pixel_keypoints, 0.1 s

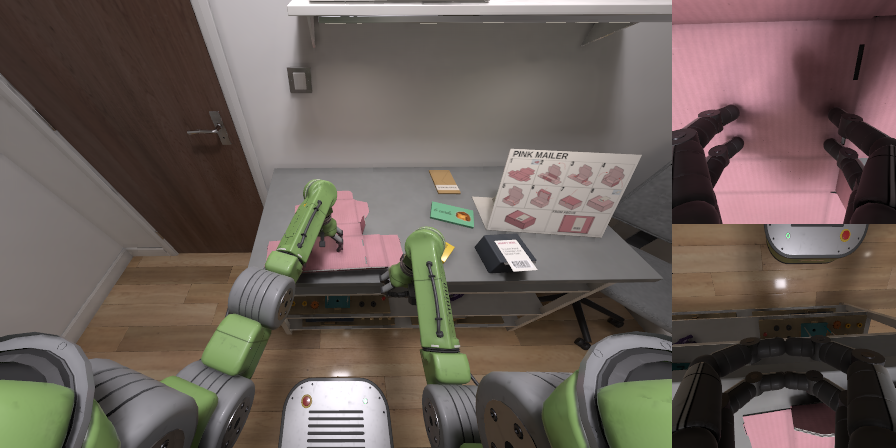R 187 210 703, -7 64 77, -100 -4 -6, 0, tips 18 -5 128, 18 8 127, -18 6 129, -18 -6 128. L -43 78 813, 0 63 77, -100 1 -1, 87, tips 18 51 147, 18 -52 146, -18 -51 146, -18 52 147. Base. Head 0 50. Camera 690, 0 -64 -77

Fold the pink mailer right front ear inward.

R569571503562598503553598502t500497502i500505502m500501500r500499500 L485504512474535510499534509t500500500i500510501m500500500r500496501
